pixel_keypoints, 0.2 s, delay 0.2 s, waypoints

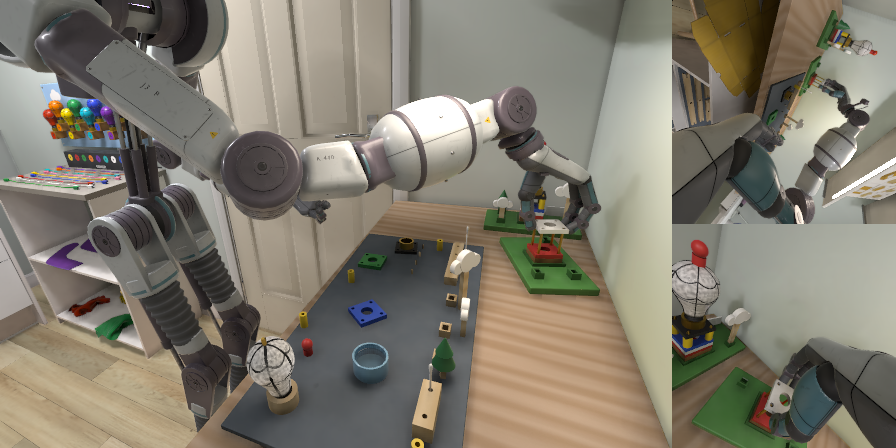R 440 -5 715, 9 92 39, 98 -1 -20, 48, tips 22 23 153, 30 91 155, 6 92 154. L -77 -94 907, 6 -27 -96, -64 -75 17, 119, tips 21 14 152, 30 -130 154, 6 -130 154. Base. Camera 415, -7 -91 -40

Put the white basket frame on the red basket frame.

R721412502697497500726497504t501509498i500495499m500497500 L471467500t500500500 B500500500
